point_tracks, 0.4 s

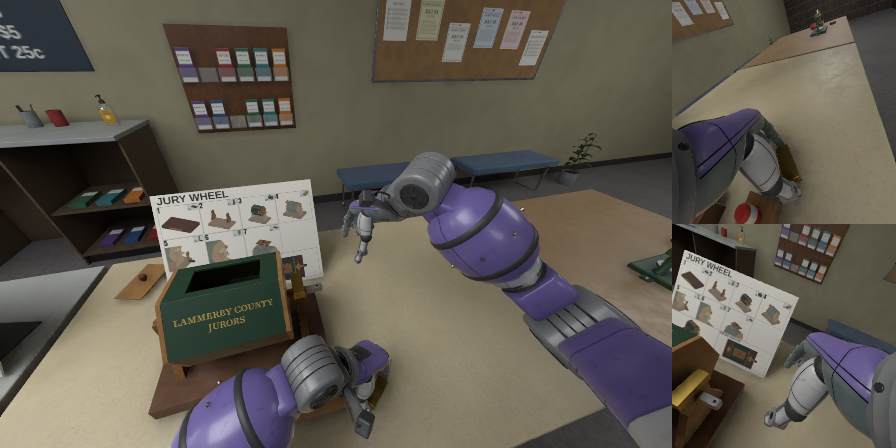R 35 43 505, -25 83 50, -28 -55 78, 48, tips 15 4 125, 15 91 125, 6 44 74, -10 41 66. L 81 330 457, 19 88 43, -63 45 -64, 38, tips 15 -9 124, 15 -81 125, 6 -43 74, -10 -40 66. Base. Head -15 35. Camera 1348, 0 -82 -57
0: (368.8, 194.0, 0.445)
1: (356.5, 252.7, 0.478)
2: (346.2, 233.4, 0.532)
3: (0.015, 0.004, 0.125)
4: (0.015, 0.091, 0.125)
5: (0.006, 0.044, 0.074)
6: (-0.010, 0.041, 0.066)
10: (367.7, 349.7, 0.405)
11: (367.6, 402.0, 0.438)
12: (382.6, 375.5, 0.476)
13: (0.015, -0.009, 0.124)
14: (0.015, -0.081, 0.125)
15: (0.006, -0.043, 0.074)
16: (-0.010, -0.040, 0.066)
base: (0.000, 0.000, 0.000)
head: (-0.255, 0.612)

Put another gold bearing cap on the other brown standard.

0: (368.8, 194.0, 0.445)
1: (356.5, 252.7, 0.478)
2: (346.2, 233.5, 0.532)
6: (-0.010, 0.041, 0.065)
10: (367.8, 349.7, 0.405)
11: (370.5, 397.0, 0.445)
12: (380.2, 379.9, 0.469)
13: (0.018, -0.047, 0.116)
14: (0.020, -0.044, 0.115)
15: (0.006, -0.043, 0.071)
16: (-0.010, -0.040, 0.063)
